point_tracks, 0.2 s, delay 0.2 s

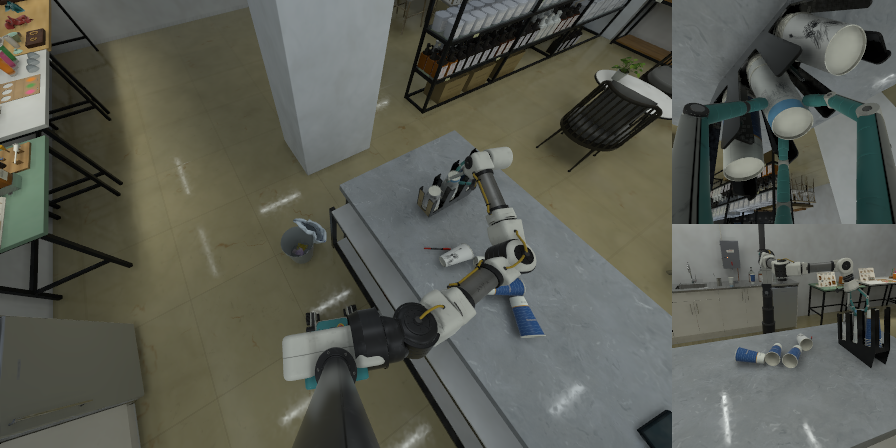R 586 -224 1099, 2 4 100, -73 -68 4, 55, tips 0 -31 198, 31 16 199, -31 17 199. Base. Head -9 63. Camera 2039, -1 -45 -89
0: (468.4, 170.7, 0.979)
1: (460.1, 182.5, 1.097)
2: (448.7, 172.2, 1.100)
3: (0.000, -0.031, 0.198)
4: (0.031, 0.016, 0.199)
5: (-0.031, 0.017, 0.199)
base: (0.000, 0.000, 0.000)
head: (-0.152, 1.101)

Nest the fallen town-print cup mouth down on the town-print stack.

0: (467.9, 171.3, 0.984)
1: (460.3, 183.4, 1.102)
2: (447.8, 172.2, 1.106)
3: (0.000, -0.037, 0.198)
4: (0.034, 0.019, 0.198)
5: (-0.035, 0.019, 0.199)
head: (-0.152, 1.098)
